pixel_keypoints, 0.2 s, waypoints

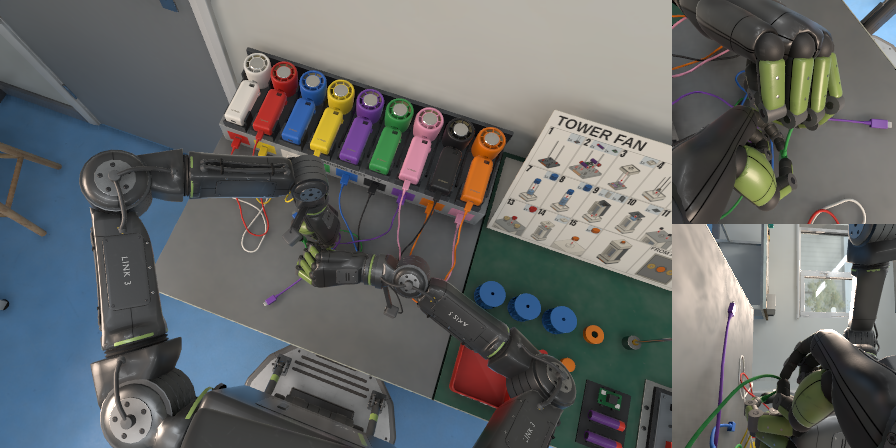R -61 59 893, -59 -45 67, -80 35 -48, 0, tips 18 39 107, 19 52 108, 7 45 64, -10 43 57, -22 42 52. L -72 36 941, -53 28 80, -81 -46 -37, 2, tips 18 -34 106, 19 -58 108, 7 -44 67, -10 -40 60, -21 -40 54. Base. Camera 951, 1 -32 -95

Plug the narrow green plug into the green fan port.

R505589500475538502464545498t500500498i499503499m500498504r500499503l501498502 L495501500463521501469526499t501489494i501511494m500500497r500499499l500500499 B500500500
